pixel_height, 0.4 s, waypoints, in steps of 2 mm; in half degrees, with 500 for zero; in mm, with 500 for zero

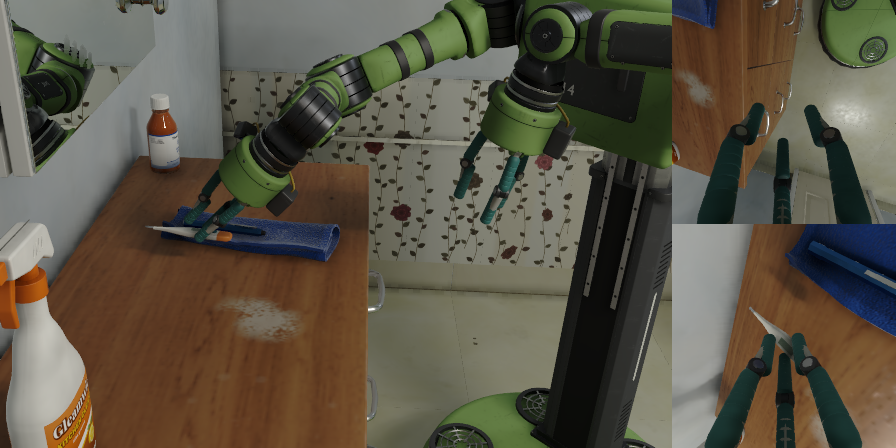R -172 511 958, -65 75 13, 54 34 77, 21. L 199 431 891, -24 96 10, 83 15 54, 49. Camera 1429, 1 47 88, 100 -3 0

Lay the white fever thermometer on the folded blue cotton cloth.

R281202457500500499497 L483199499500500500500
